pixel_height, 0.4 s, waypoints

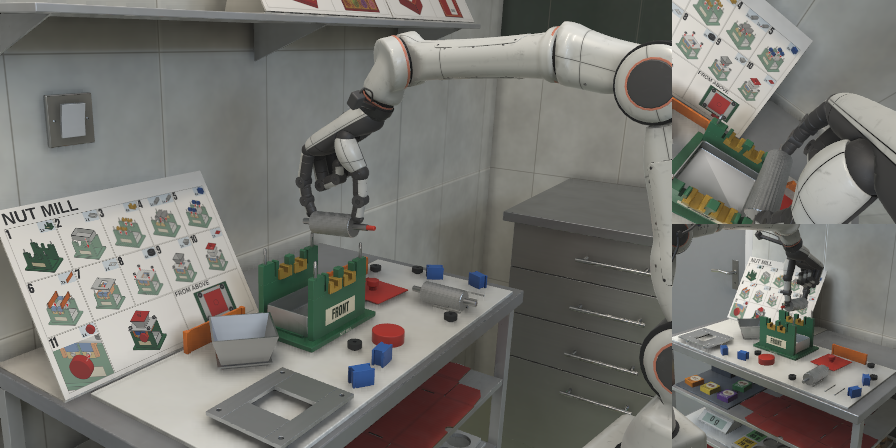R 2 308 1198, 6 100 -3, -81 6 59, 54, tips 22 16 177, 23 118 178, 9 64 89, -14 61 79, -31 59 72. Base. Camera 530, 0 27 96, 100 -2 0

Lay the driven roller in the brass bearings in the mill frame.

R318232180499499500485t503542492i503458492m500500500r500500500l501499501 B500500500
